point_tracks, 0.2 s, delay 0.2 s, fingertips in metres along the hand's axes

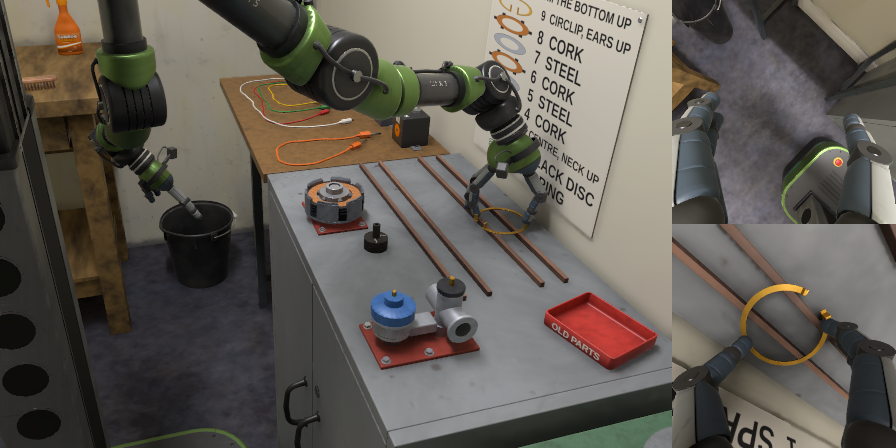R 308 -22 1189, -3 87 50, -92 -22 32, 82, tips 0 -43 145, 12 47 149, -12 66 146. L -396 -48 1586, 21 56 80, 83 34 -45, 126, tips 0 75 145, 12 -74 147, -12 -74 147. Base. Camera 1500, 2 -86 -50
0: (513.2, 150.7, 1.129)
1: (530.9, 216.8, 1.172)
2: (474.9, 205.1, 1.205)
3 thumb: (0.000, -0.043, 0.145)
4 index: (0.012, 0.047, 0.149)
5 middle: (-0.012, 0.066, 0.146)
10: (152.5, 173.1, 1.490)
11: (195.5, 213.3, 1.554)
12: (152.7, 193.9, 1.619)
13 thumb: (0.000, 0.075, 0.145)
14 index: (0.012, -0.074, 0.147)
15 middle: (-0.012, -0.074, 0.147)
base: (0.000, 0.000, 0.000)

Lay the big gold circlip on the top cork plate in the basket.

0: (513.3, 145.3, 1.124)
1: (526.9, 211.0, 1.170)
2: (479.2, 201.2, 1.198)
3 thumb: (0.000, -0.027, 0.145)
4 index: (0.012, 0.029, 0.148)
5 middle: (-0.012, 0.066, 0.147)
10: (152.6, 173.1, 1.490)
11: (195.6, 213.2, 1.554)
12: (152.8, 193.9, 1.619)
